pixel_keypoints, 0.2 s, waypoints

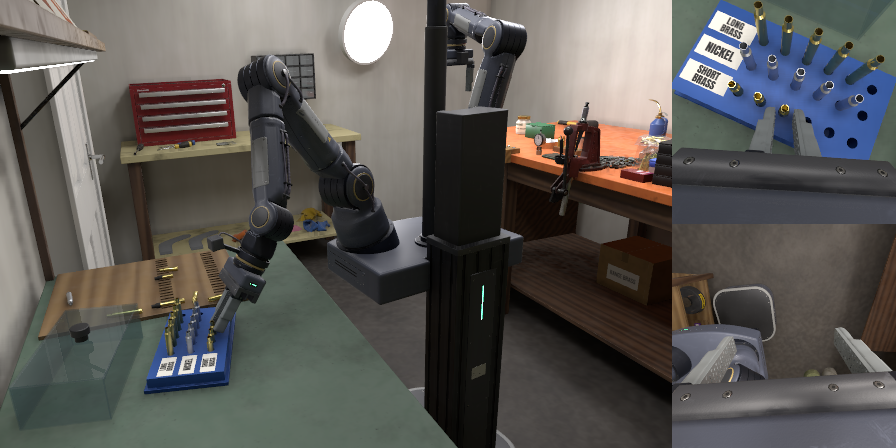R 383 -438 1719, 4 95 31, 87 -18 45, 110. L -229 193 1038, -46 89 2, -46 -26 85, 19. Base. Camera 547, -4 -95 -31

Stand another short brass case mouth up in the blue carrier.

R618239500 L412556499381630499387643499 B500500500
